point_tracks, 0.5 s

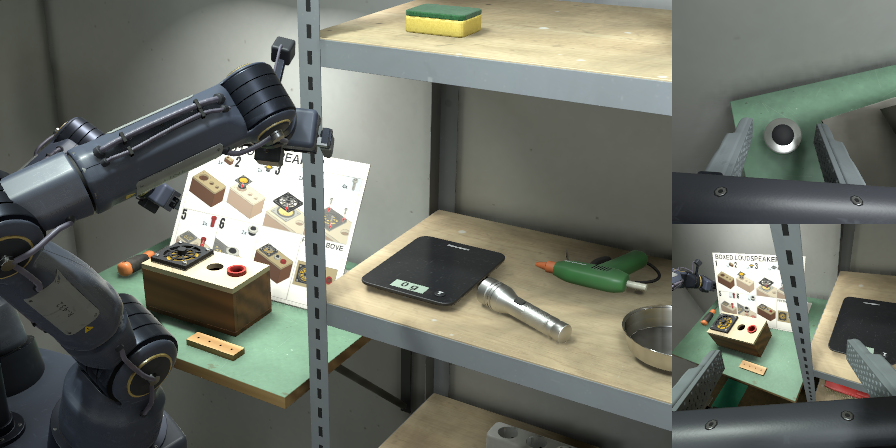R -71 -108 1275, 7 12 99, 99 12 -9, 110. L -336 -30 2163, 61 44 66, 59 30 -75, 55. Base. Camera 876, -2 -92 -39
0: (269.3, 122.4, 1.156)
1: (234.5, 137.2, 1.280)
2: (330.2, 148.0, 1.269)
10: (147.7, 185.3, 2.084)
11: (194.7, 214.9, 2.135)
12: (179.1, 205.2, 2.191)
base: (0.000, 0.000, 0.000)

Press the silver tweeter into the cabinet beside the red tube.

0: (269.2, 122.5, 1.156)
1: (234.4, 137.2, 1.281)
2: (330.0, 148.0, 1.269)
10: (154.4, 196.6, 2.102)
11: (201.1, 225.3, 2.153)
12: (185.5, 215.5, 2.209)
